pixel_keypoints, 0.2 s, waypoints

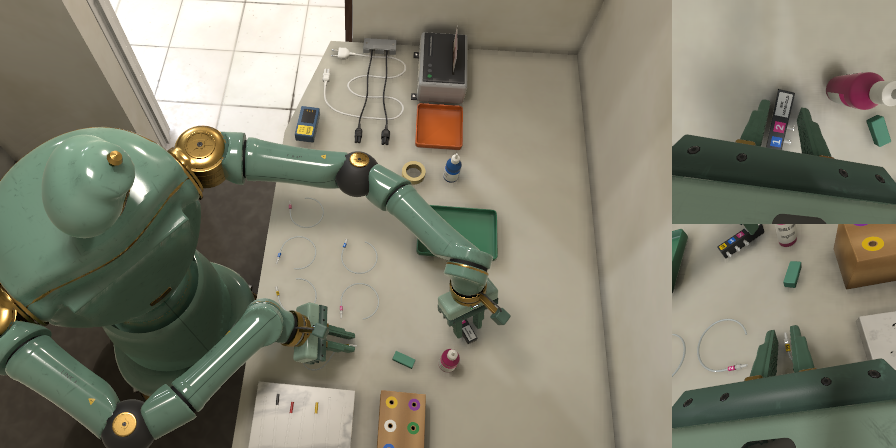R 25 245 1241, 78 29 56, -3 90 -43, 17. L 275 215 1248, 15 67 73, -91 39 -17, 36. Camera 1254, -3 -44 -90

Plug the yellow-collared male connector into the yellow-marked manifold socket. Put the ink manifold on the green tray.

R466660509 L629605510617663509640646509
